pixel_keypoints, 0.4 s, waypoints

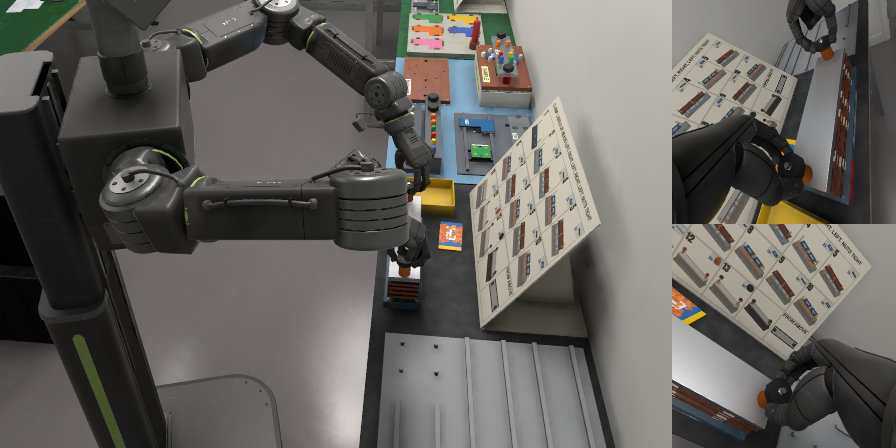R 126 62 1172, 0 77 64, 97 15 -18, 24, tips 12 20 104, 20 57 106, 5 58 106, -8 34 50, -18 33 45. L 154 -82 1348, 1 76 65, -64 -50 59, 23, tips 14 -21 104, 20 -57 105, 5 -55 105, -8 -34 51, -18 -34 45. Base. Camera 899, -1 -78 -63

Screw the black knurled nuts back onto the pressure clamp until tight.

R571471499562543502574555495t503516495i498491497m499490496r500502497l500501499 L575367500570435498573445501t499481494i498514496m500509496r500499497l500498498 B500500500
